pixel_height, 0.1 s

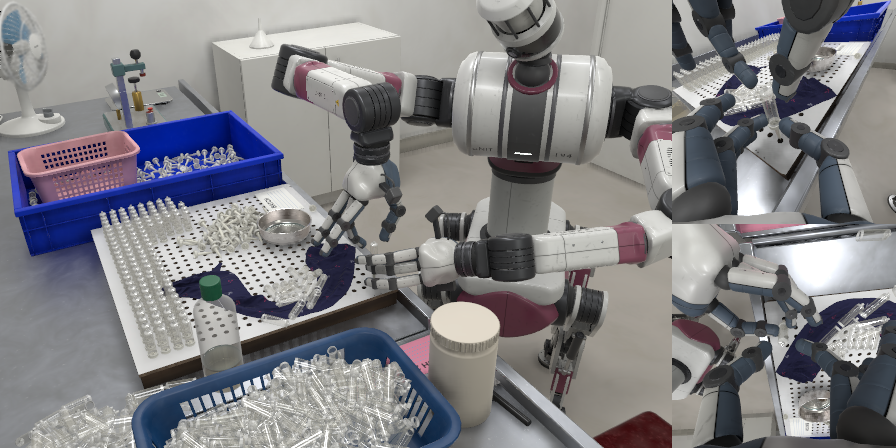R 44 542 955, 0 100 0, -90 0 -43, 27, tips 0 -23 145, 23 102 129, 0 21 147, -23 98 133. L 59 600 958, -88 26 40, 46 23 86, 11, tips 0 3 141, 23 -62 147, 0 -25 148, -23 -40 147. Camera 676, -2 48 88, 100 4 0

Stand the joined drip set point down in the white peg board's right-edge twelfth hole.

R372237130500500500501t500500500i500500500m500500500r500505495 L380262076500500500489t500498498i500500500m500506499r500500500
